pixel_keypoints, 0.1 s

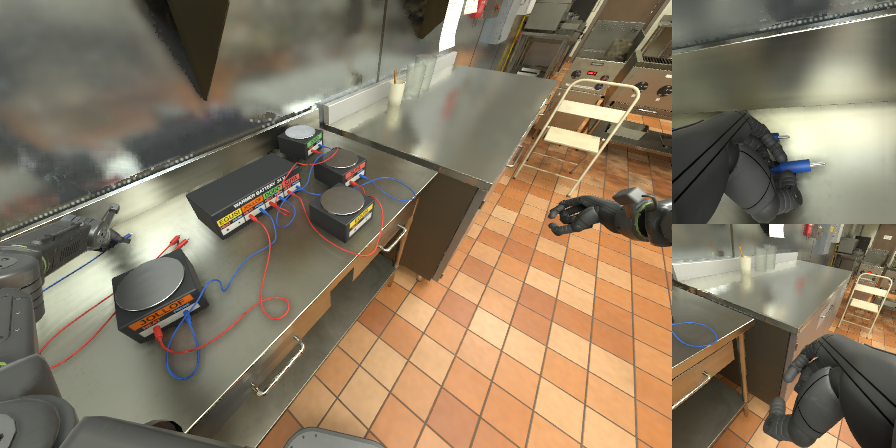R 441 -2 502, -47 39 79, 50 -63 60, 10, tips 14 24 91, 14 56 92, 5 37 62, -8 34 55, -18 33 50. L -651 51 741, 14 32 94, 98 11 -18, 3, tips 14 -27 90, 15 -49 91, 5 -36 62, -8 -34 55, -18 -33 50. Base. Head 10 45. Camera 562, 0 -71 -71

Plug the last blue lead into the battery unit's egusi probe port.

R792456499710506496709489503t500500500i500501500m500500500r500500500l500500500 L238497472286516478282516475t501494498i501505498m500500498r500500498l501500498 E500500
